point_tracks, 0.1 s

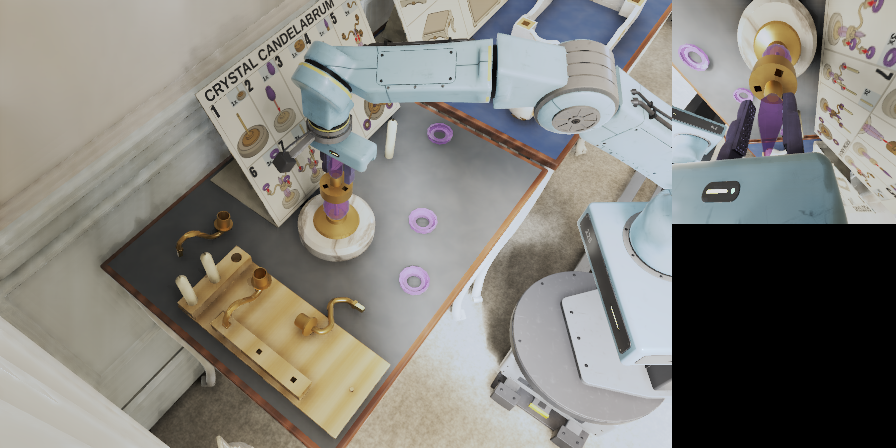R -10 -98 894, 1 55 84, -82 -47 32, 34. Camera 878, -1 -55 -84
0: (327.8, 114.0, 0.794)
1: (342.1, 172.2, 0.886)
2: (316.1, 158.2, 0.903)

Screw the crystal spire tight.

0: (325.4, 115.2, 0.794)
1: (341.7, 171.1, 0.888)
2: (312.3, 162.0, 0.899)
